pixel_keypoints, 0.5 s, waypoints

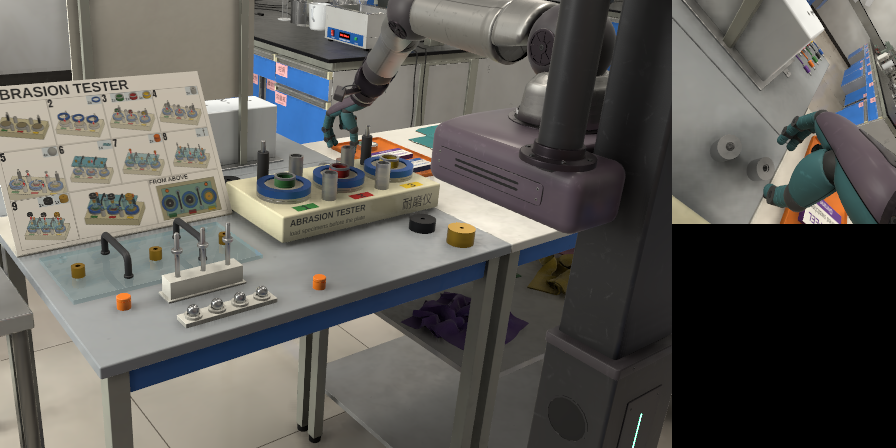R 16 -191 1799, 5 88 48, -71 -31 64, 52, tips 15 13 125, 24 80 126, 6 81 125, -10 41 66, -21 39 59. Base. Camera 584, 6 -92 -39

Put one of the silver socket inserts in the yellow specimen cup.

R503321505515397506497387503t500505500i500495500m500495500r500500500l500500500 B500500500
